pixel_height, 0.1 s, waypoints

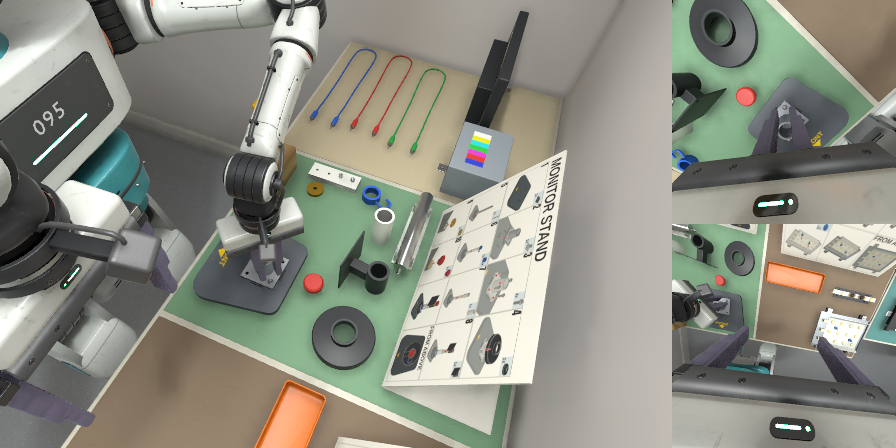R -191 413 143, 0 100 0, -33 0 -94, 128. L -96 704 383, 0 100 0, -91 0 -41, 20. Base. Camera 770, 3 82 57, 100 -4 0

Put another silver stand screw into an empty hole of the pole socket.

R122340358 L278240110500482500500 B500500500
